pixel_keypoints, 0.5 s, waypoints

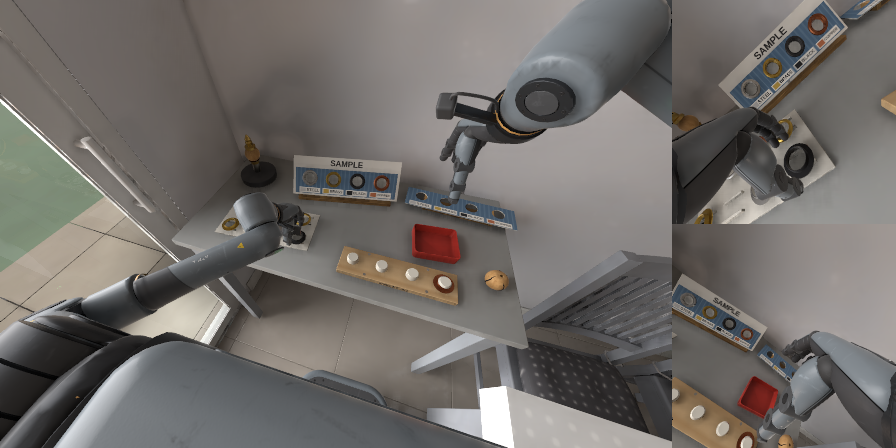R 212 -91 407, 0 63 78, 26 -75 61, 96, tips 17 -13 122, 29 106 123, 6 107 125, -18 107 121. L -132 23 691, 0 64 77, -24 75 -62, 60, tips 17 -8 124, 27 -85 124, 6 -85 125, -13 -40 66. Base. Camera 595, 0 -63 -78

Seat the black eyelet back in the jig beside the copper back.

R649322500 L454478525456530526464504517t500496500i500504500m500504500r500500500 B500500500
